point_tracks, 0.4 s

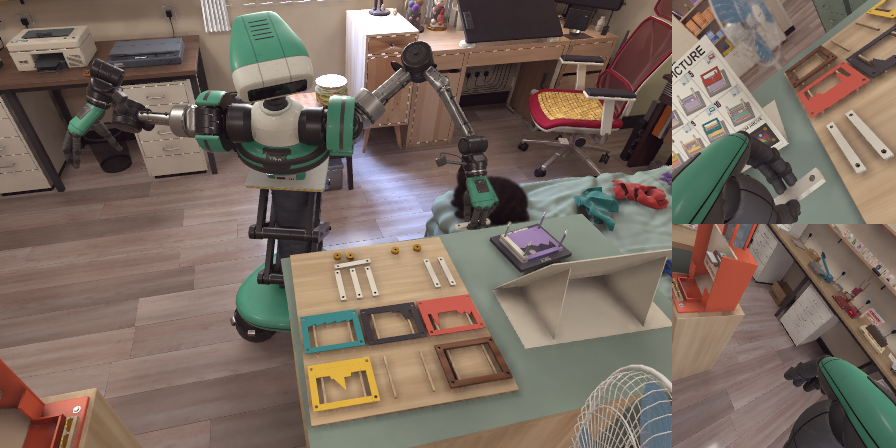R -655 -188 1148, 0 75 66, -72 46 -52, 96, tips 15 -12 123, 21 106 124, 4 106 125, -13 107 122, -28 104 102. L 390 -4 1216, -2 75 66, -25 -64 73, 12, tips 15 -32 124, 23 -59 125, 6 -58 126, -10 -43 56, -22 -42 51. Base. Camera 925, 0 -75 -66
0: (78.6, 114.0, 1.068)
1: (117.3, 146.7, 1.178)
2: (74.4, 162.5, 1.117)
3: (0.015, -0.012, 0.123)
4: (0.021, 0.106, 0.124)
5: (0.004, 0.106, 0.125)
6: (-0.013, 0.107, 0.122)
7: (-0.028, 0.104, 0.102)
10: (479.3, 188.3, 1.137)
11: (466.5, 218.2, 1.227)
12: (471.8, 225.2, 1.204)
13: (0.015, -0.032, 0.124)
14: (0.023, -0.059, 0.125)
15: (0.006, -0.058, 0.126)
16: (-0.010, -0.043, 0.056)
17: (-0.022, -0.042, 0.051)
base: (0.000, 0.000, 0.000)

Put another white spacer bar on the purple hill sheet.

0: (78.5, 114.1, 1.068)
1: (117.3, 146.7, 1.178)
2: (74.3, 162.6, 1.117)
10: (522.4, 182.5, 1.139)
11: (506.4, 214.8, 1.223)
12: (513.3, 217.4, 1.214)
13: (0.016, -0.043, 0.121)
14: (0.022, -0.054, 0.124)
15: (0.005, -0.051, 0.123)
16: (-0.011, -0.043, 0.055)
base: (0.000, 0.000, -0.001)
